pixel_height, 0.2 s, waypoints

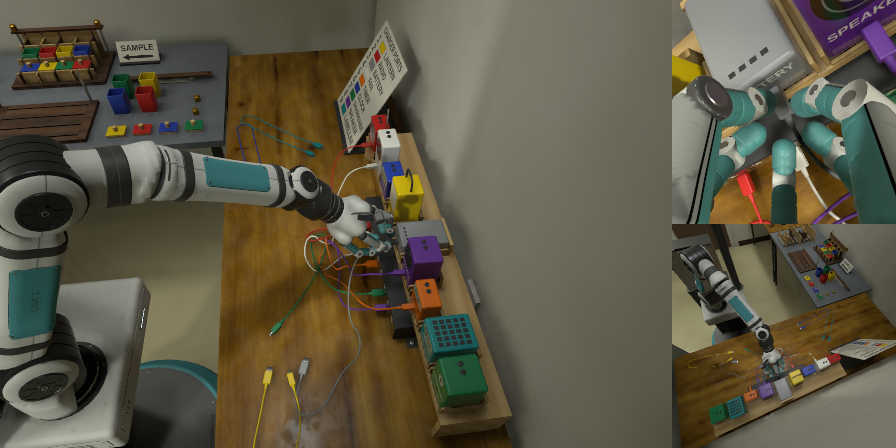R 107 782 588, 70 71 8, -70 71 -9, 27, tips 0 -22 147, 20 -7 147, 12 17 146, -12 17 146, -20 -6 146. Base. Camera 906, 1 78 63, 100 -1 0

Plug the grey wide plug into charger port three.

R378232142500500500511t500495500i505498500m503505500r496505500l494498500
